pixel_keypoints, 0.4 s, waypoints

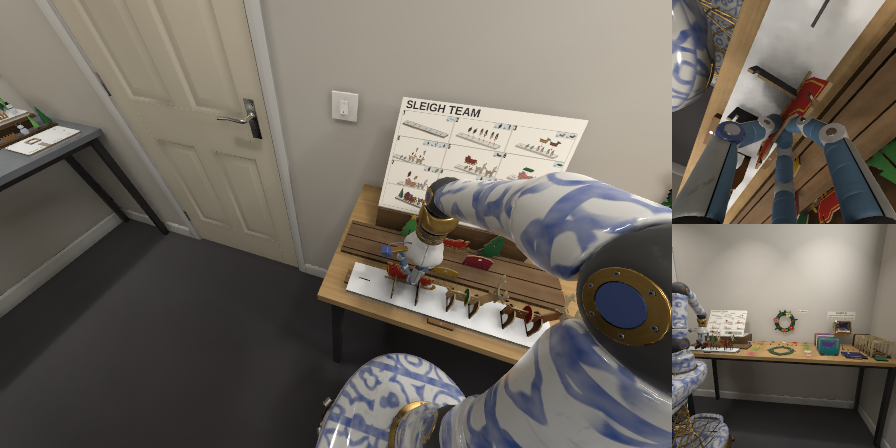R 190 129 624, -5 71 71, 31 -66 68, 1, tips 0 -10 146, 6 4 146, -6 4 146. Base. Head 16 48. Camera 605, 0 -67 -74

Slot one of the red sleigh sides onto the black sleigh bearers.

R588529499573581495574568504t500497500i502501500m498500500 B500500500
